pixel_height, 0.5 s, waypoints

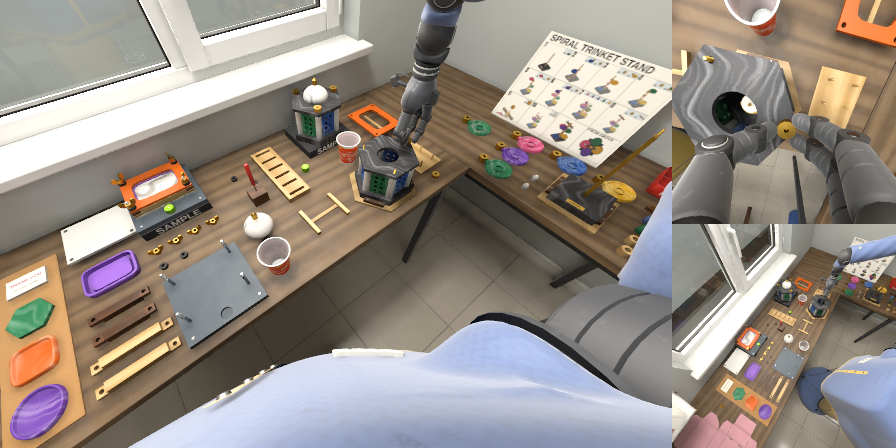R 210 489 638, 0 100 0, 68 0 73, 17, tips 0 -20 177, 15 20 178, -15 19 178. Base. Camera 647, 0 83 56, 100 0 0

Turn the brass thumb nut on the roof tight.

R406136158500567500483t500510496i500491497m500491497 B500500500
